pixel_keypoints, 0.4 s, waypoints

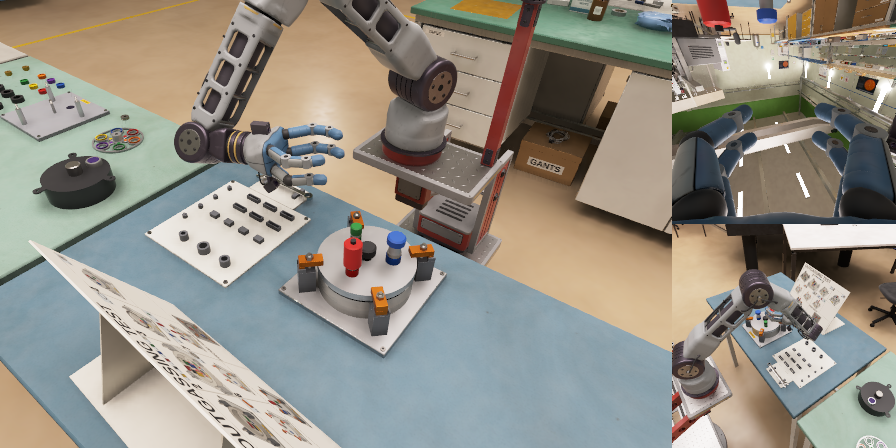R -15 -115 781, 94 14 -31, 33 -60 73, 69, tips 19 -43 147, 18 42 146, -18 42 146, -18 -42 146. Base. Camera 665, 2 -77 -64

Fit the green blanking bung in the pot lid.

done
